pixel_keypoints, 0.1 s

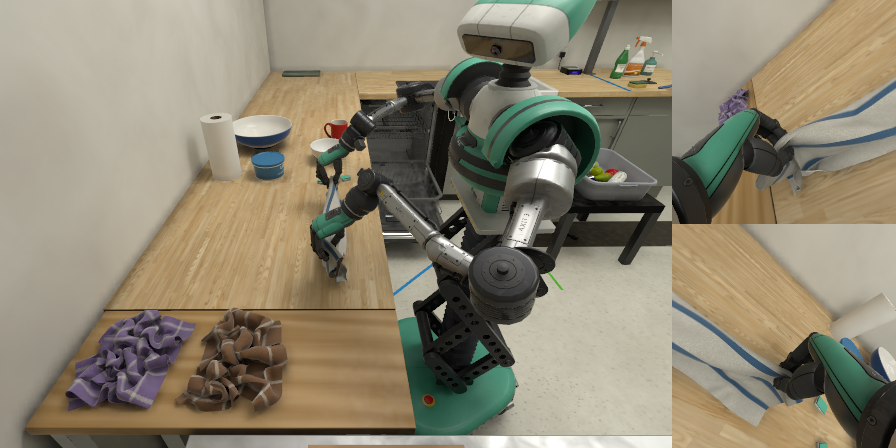R -21 -129 1166, 0 82 57, -100 3 -3, 0, tips 15 35 125, 20 50 125, 5 49 126, -12 47 122, -28 84 109. L -22 65 888, -1 82 57, 100 1 1, 0, tips 20 -44 121, 22 -60 124, 6 -49 126, -13 -49 122, -27 -51 109. Base. Camera 1557, -1 -82 -57

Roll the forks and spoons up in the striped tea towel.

R490383495t503529488i500484493m500491495r500500500l500500500 L487472493t498486494i499509497m499510495r500500500l500500500
